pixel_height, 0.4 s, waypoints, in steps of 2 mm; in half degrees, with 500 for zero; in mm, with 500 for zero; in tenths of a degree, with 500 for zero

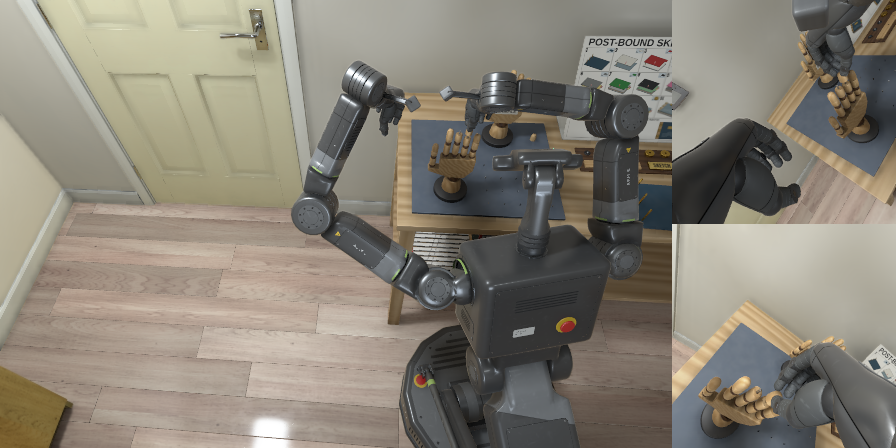R 308 860 881, 0 100 0, 12 0 99, 5, tips 17 40 124, 21 60 125, 3 59 125, -12 67 121, -28 69 109. L 98 816 844, 0 100 0, -51 0 -86, 29, tips 15 -25 125, 21 -69 126, 4 -69 126, -13 -69 122, -28 -71 109. Base. Camera 1917, -3 83 56, 100 4 0

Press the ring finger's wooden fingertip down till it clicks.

R470124528500500500495t500501500i500494499m501494499r500500500l500501500 L388124550500500500501t500500500i500500500m500500500r500500500l500500500 B500500500
